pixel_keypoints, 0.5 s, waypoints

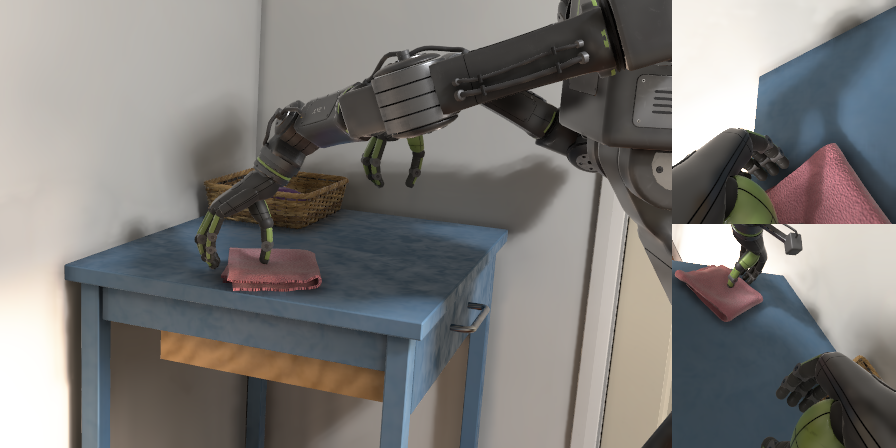R 104 -79 1598, -5 98 20, -98 -1 -21, 41, tips 15 19 124, 21 74 126, 4 75 125, -13 75 122, -27 77 109. L -148 50 1379, 4 98 21, 100 -5 3, 60, tips 15 -9 124, 21 -84 125, 4 -84 125, -12 -85 122, -28 -87 109. Base. Camera 1174, 6 -98 -21

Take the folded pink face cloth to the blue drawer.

R562332500572433500543432501t500501500i500499500m500500500r500500500l500500500 L398445501427557501378561501t500497500i500502500m500502500r500502500l500503500 B500500500
